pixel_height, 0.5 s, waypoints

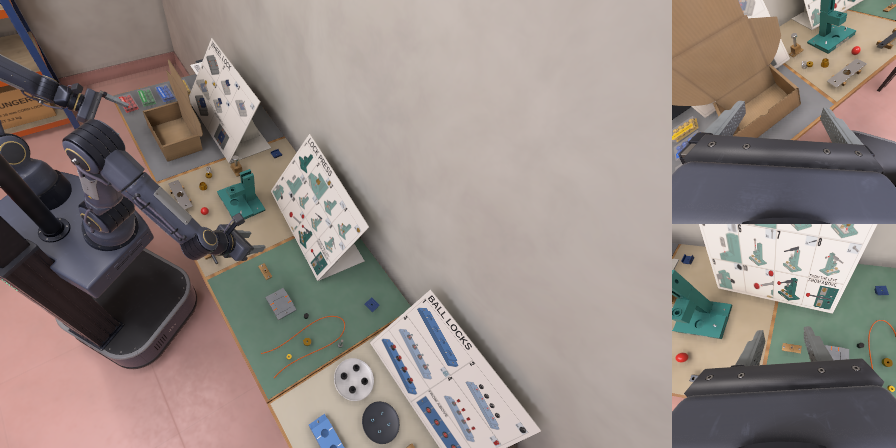R -119 1050 592, 52 71 47, 71 -5 -70, 56. L -646 1066 1069, 85 53 7, -10 28 -95, 110. Base. Camera 1253, 11 84 54, 99 -12 0

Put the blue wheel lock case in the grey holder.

R262189210484448504500 B500500500
